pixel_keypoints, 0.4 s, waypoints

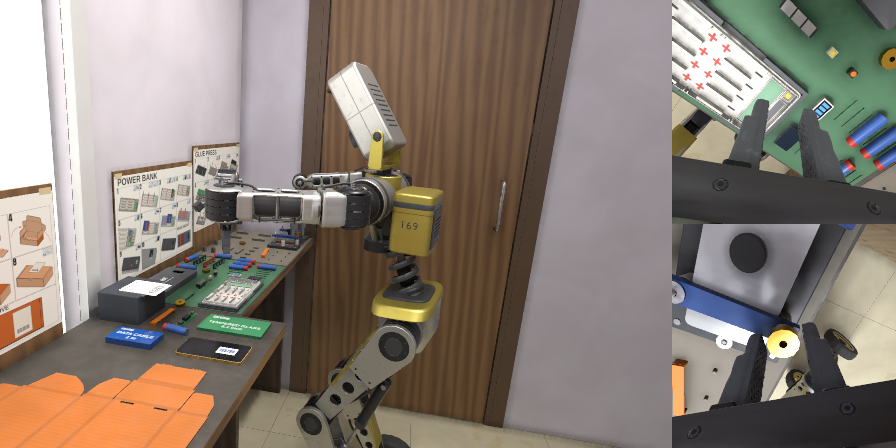R -159 32 1798, -7 97 23, 89 -4 45, 32. L -332 73 1321, -7 97 22, -31 -24 92, 27. Base. Camera 515, 7 -97 -23

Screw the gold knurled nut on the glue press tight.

R462467500458512499464509501 L391477500
